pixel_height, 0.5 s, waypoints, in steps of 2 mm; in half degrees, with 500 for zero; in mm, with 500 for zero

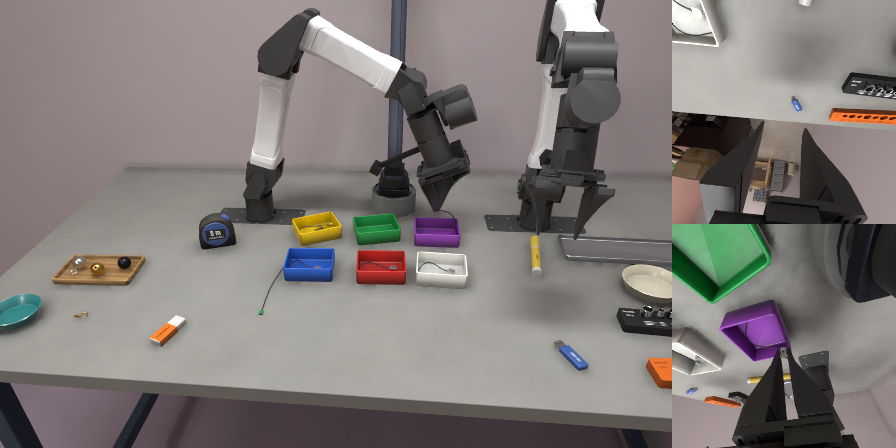R 188 500 917, 40 91 -9, 20 0 98, 10. L 324 409 660, -15 89 -43, 95 1 -30, 50. Camera 1361, -2 51 86, 100 3 0

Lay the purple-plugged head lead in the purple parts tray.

R428227413501496508490 L556229476
